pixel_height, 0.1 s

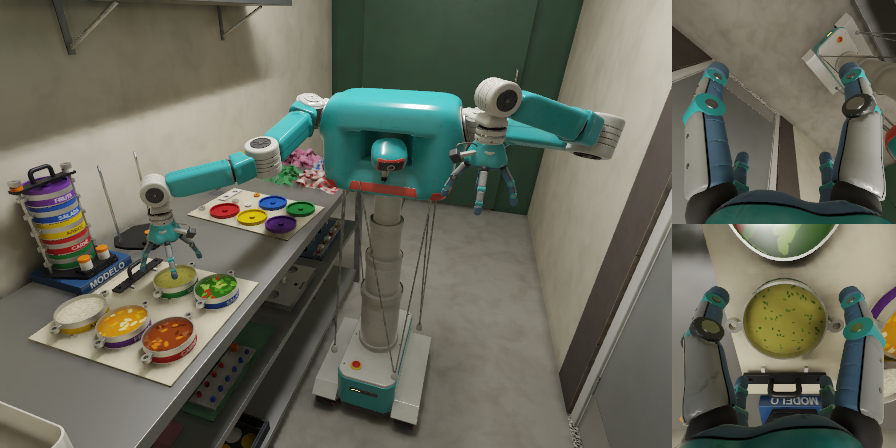R -454 600 895, 0 100 0, -90 0 -43, 126, tips 0 -72 123, 73 0 123, 0 73 123, -73 0 123. L 318 356 791, 0 100 0, -95 0 33, 126, tips 0 73 123, 73 0 123, 0 -73 123, -73 0 123. Base. Camera 696, 0 47 88, 100 0 0

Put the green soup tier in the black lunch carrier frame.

R171263087i500500500m500500500r500500500 L477195340 B500500500
